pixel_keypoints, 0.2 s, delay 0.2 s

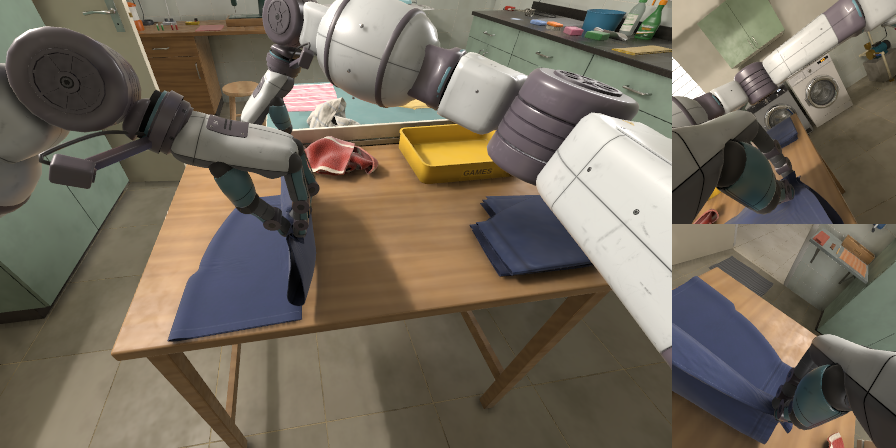R -118 -152 672, 28 68 68, -95 31 7, 0, tips 20 52 154, 30 61 155, 7 65 155. L -59 -2 410, 27 68 68, -95 32 7, 0, tips 21 -48 153, 31 -65 155, 3 -61 154. Base. Head -10 42. Camera 463, 0 -74 -67

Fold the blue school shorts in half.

R416327508448398506440403507t506538481i498476487m500487493 L408416547447520538461512536t505463483i497524488m503511494 B500500500 E500500
